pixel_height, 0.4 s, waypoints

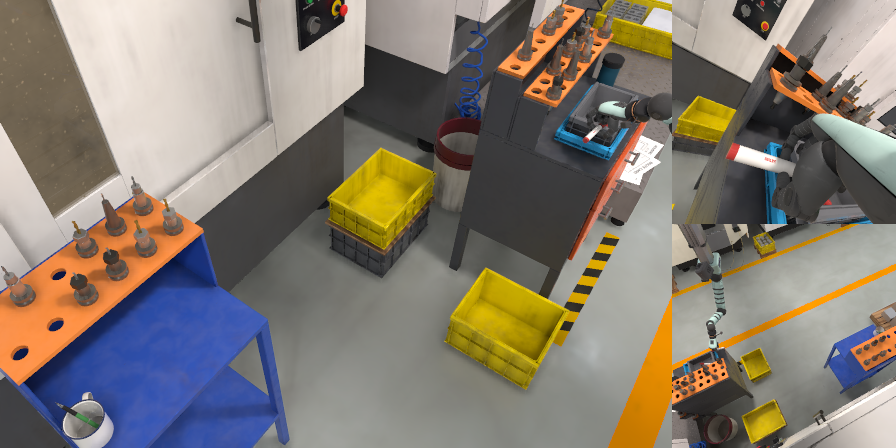R 803 1115 1403, -10 98 16, -45 -19 87, 4, tips 15 32 108, 22 57 109, 5 45 62, -12 43 56, -28 40 51. Base. Camera 1241, -1 74 67, 100 1 0

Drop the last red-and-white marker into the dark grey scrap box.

R602110116489521496496t502509496i499492496m500499501r500500500l500500500 B500500500
